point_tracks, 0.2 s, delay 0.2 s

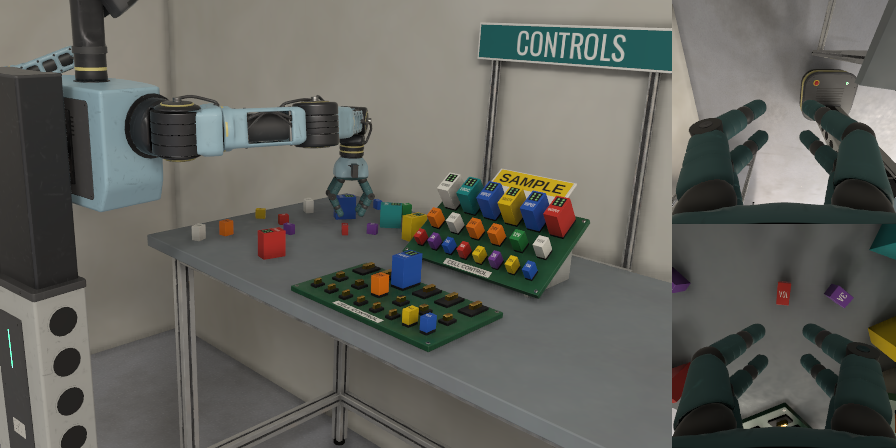R 33 -36 1751, -3 96 28, 98 -2 18, 36, tips 19 -26 131, 19 26 131, -19 26 131, -19 -26 131. L -618 -231 1845, -3 96 28, 77 20 -60, 34, tips 19 25 131, 19 -25 131, -19 -25 131, -19 25 131. Base. Camera 541, 2 -96 -28
0: (350.2, 160.7, 1.718)
1: (337.3, 208.6, 1.746)
2: (359.4, 208.3, 1.756)
3: (0.019, -0.026, 0.131)
4: (0.019, 0.026, 0.131)
5: (-0.019, 0.026, 0.131)
6: (-0.019, -0.026, 0.131)
10: (94.9, 88.0, 1.811)
11: (104.1, 135.9, 1.829)
12: (92.2, 133.3, 1.861)
13: (0.019, 0.025, 0.131)
14: (0.019, -0.025, 0.131)
15: (-0.019, -0.025, 0.131)
16: (-0.019, 0.025, 0.131)
base: (0.000, 0.000, 0.000)

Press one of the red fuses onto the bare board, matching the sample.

0: (345.4, 169.7, 1.753)
1: (333.2, 216.3, 1.785)
2: (355.3, 216.3, 1.789)
6: (-0.019, -0.025, 0.131)
10: (94.8, 88.1, 1.811)
11: (104.1, 136.0, 1.829)
12: (92.1, 133.3, 1.862)
